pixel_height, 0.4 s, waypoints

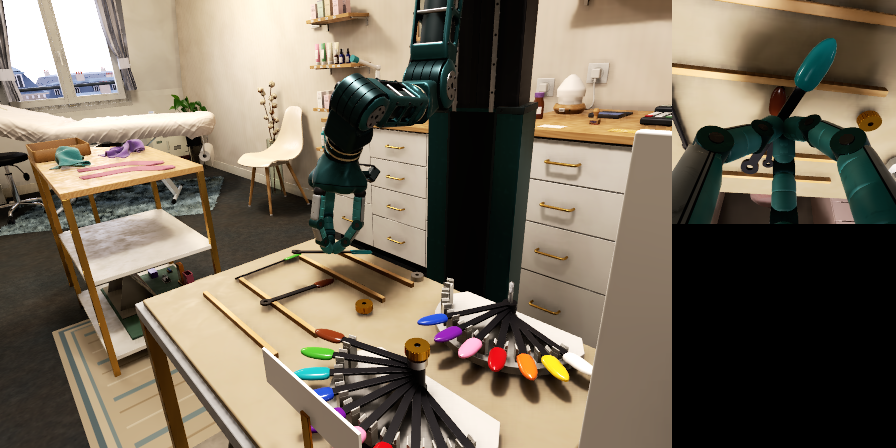R -26 293 677, -15 98 -16, 29 -11 -95, 0, tips 0 -9 153, 6 4 152, -6 4 153. Base. Camera 377, -2 35 93, 100 6 0

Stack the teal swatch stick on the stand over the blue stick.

R338249104451567497500t500508496i489494493m511494493 B500500500
